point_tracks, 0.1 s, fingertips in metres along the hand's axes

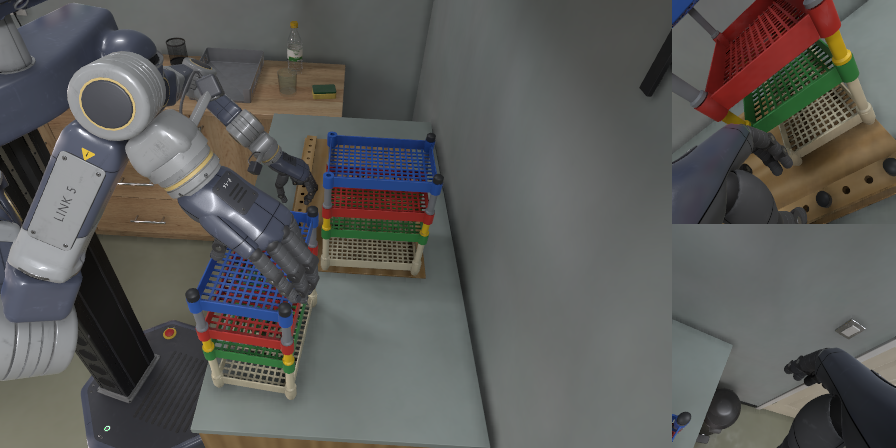R -87 48 541, -4 70 71, 95 24 -18, 96, tips 15 -12 123, 21 106 124, 4 106 125, -13 107 122, -28 104 102. L -107 -68 1215, -4 70 71, -100 0 -5, 42, tips 16 -18 124, 24 -75 125, 7 -75 126, -10 -41 66, -21 -39 59. Base. Camera 945, 4 -71 -71
0: (252.7, 186.6, 0.456)
1: (217.3, 251.4, 0.552)
2: (307.7, 276.4, 0.531)
3 thumb: (0.015, -0.012, 0.123)
4 index: (0.021, 0.106, 0.124)
5 middle: (0.004, 0.106, 0.125)
6 ring: (-0.013, 0.107, 0.122)
7 little: (-0.028, 0.104, 0.102)
10: (293.5, 161.4, 1.130)
11: (282.9, 197.5, 1.214)
12: (306.4, 197.6, 1.217)
13 thumb: (0.016, -0.018, 0.124)
14 index: (0.024, -0.075, 0.125)
15 middle: (0.007, -0.075, 0.126)
16 ring: (-0.010, -0.041, 0.066)
17 little: (-0.021, -0.039, 0.059)
base: (0.000, 0.000, 0.000)

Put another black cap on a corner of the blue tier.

0: (253.1, 186.6, 0.456)
1: (217.5, 251.4, 0.552)
2: (307.9, 276.5, 0.531)
10: (293.5, 175.1, 1.161)
11: (283.2, 209.3, 1.245)
12: (306.2, 209.3, 1.248)
16 ring: (-0.010, -0.040, 0.066)
